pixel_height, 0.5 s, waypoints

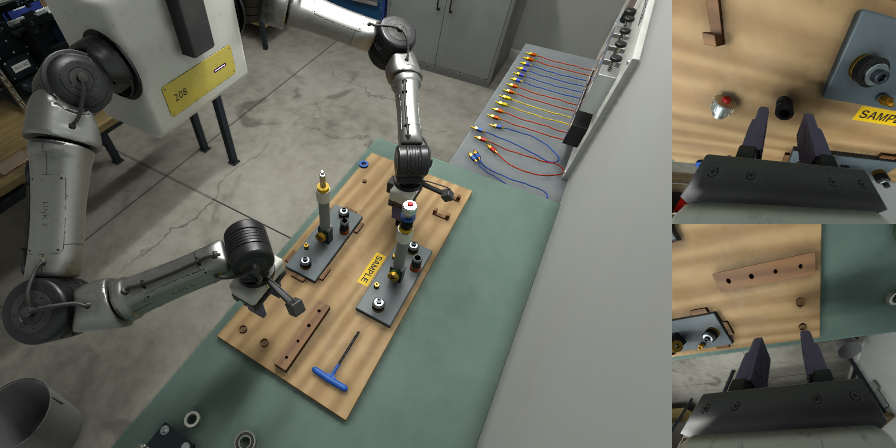R -150 705 391, 0 100 1, -52 1 -86, 40. L 168 795 704, 0 100 0, -52 0 -85, 38. Base. Camera 865, -1 77 64, 100 1 0

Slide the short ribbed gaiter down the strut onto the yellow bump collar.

R264298159500500500500 L400216039500500500500 B500500500
